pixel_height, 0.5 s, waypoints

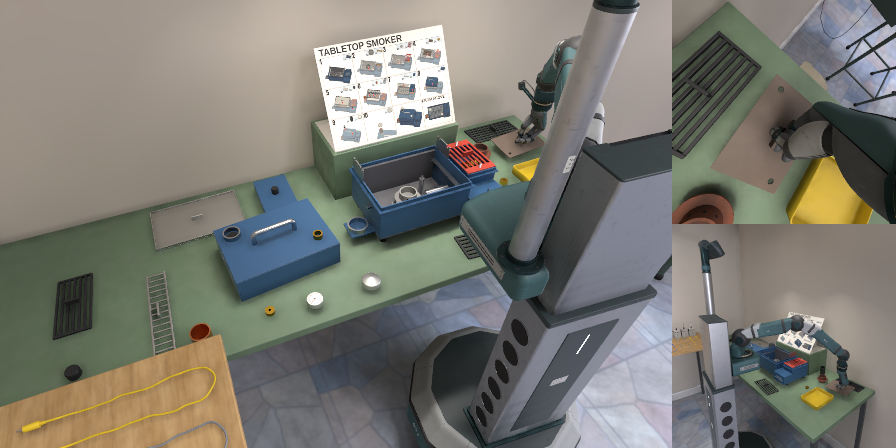R 629 907 1359, -58 80 -17, 77 60 22, 0, tips 38 62 113, 21 50 122, 5 41 112. Base. Camera 960, -2 69 72, 100 3 0

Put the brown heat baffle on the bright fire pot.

R514132130498514501500t486500502i501499500 B500500500
